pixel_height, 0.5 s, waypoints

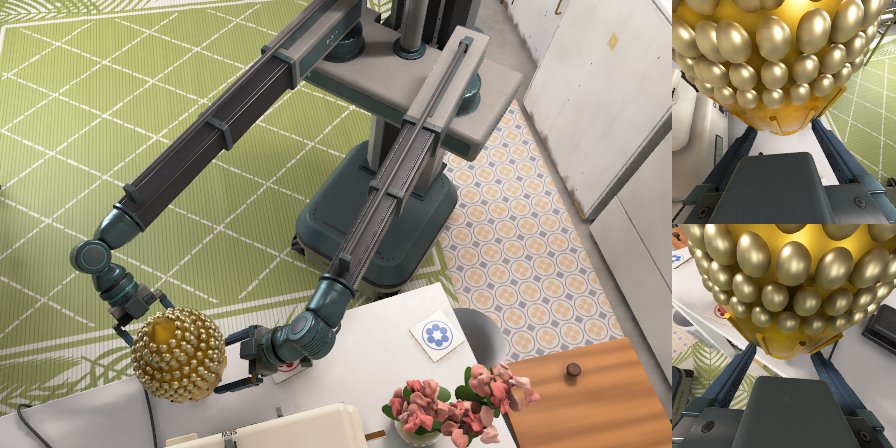R -311 1068 336, 55 66 -51, -68 -1 -74, 80. L -206 1068 300, -75 66 -4, -6 0 100, 80. Camera 1170, 1 86 51, 100 -2 0

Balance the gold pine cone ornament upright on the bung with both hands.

R190344106499497498500 L229358106500501503500
